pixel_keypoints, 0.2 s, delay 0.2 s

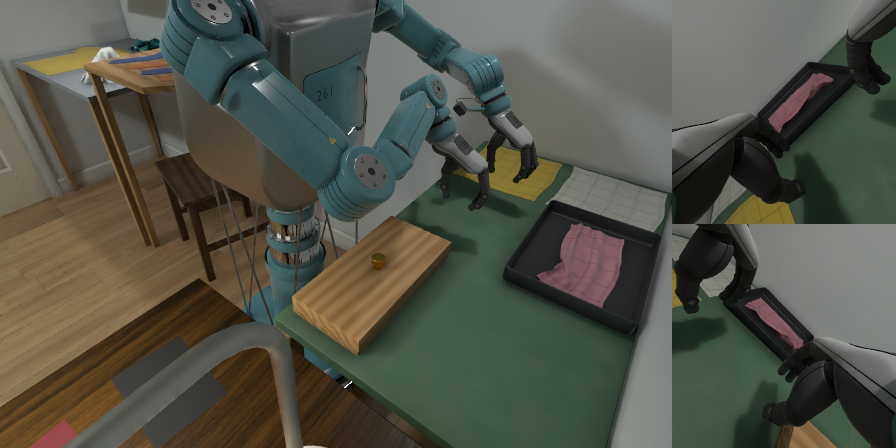R 262 -56 828, 1 80 60, 79 36 -49, 45, tips 15 17 125, 21 77 125, 4 77 125. L 389 -119 911, 1 80 60, -75 -39 54, 46, tips 15 -16 124, 21 -77 125, 4 -77 125. Base. Camera 552, -1 -80 -60

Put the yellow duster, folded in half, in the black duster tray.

R621376524598447519624460524t500500500i500500500m500500500 L669345518642411518672426515t500500500i500500500m500500500 B500500500
